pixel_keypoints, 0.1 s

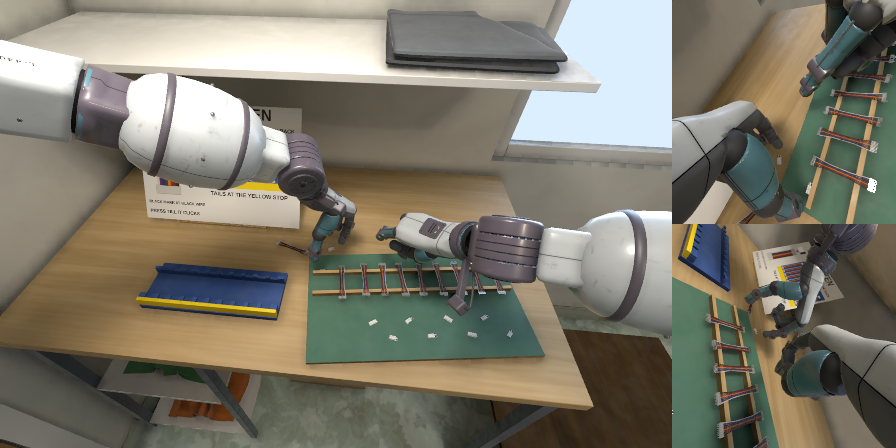R 168 57 689, 14 34 93, -74 -58 33, 0, tips 45 96 117, 41 136 150, 7 49 80. L -15 51 752, -17 82 54, -61 35 -71, 51, tips 21 -10 153, 21 -108 154, 9 -54 93. Base. Head 0 46. Camera 630, 0 -70 -72

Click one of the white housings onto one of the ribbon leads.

R583512500t500500500i500500500m500500500 L501471517482537543502527514t502489485i501510490m500500500 B500500500
